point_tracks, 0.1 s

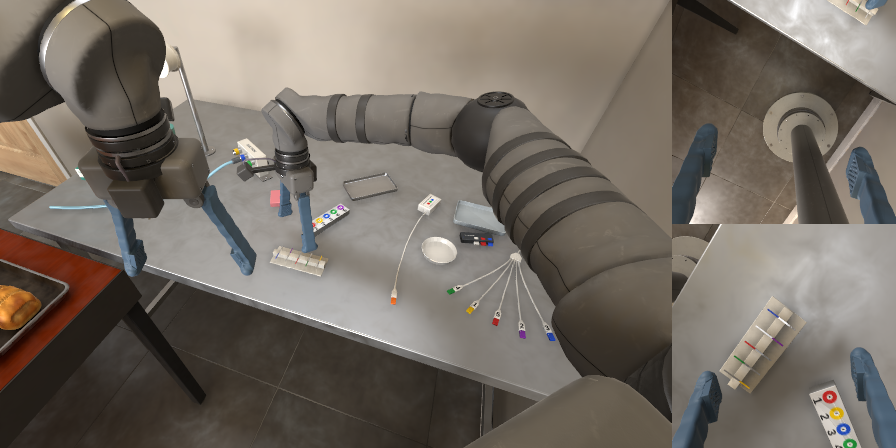R -87 9 760, -2 79 61, -47 -55 69, 124. L -179 46 427, 0 71 70, 100 -1 1, 124. Camera 610, 0 -71 -70
0: (292.6, 179.9, 0.687)
1: (309.2, 246.2, 0.710)
2: (283.8, 210.0, 0.810)
10: (155.4, 183.8, 0.343)
11: (248.9, 259.8, 0.427)
12: (132.9, 260.8, 0.426)

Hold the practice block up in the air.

0: (295.0, 170.5, 0.687)
1: (323.1, 230.4, 0.732)
2: (288.9, 196.5, 0.817)
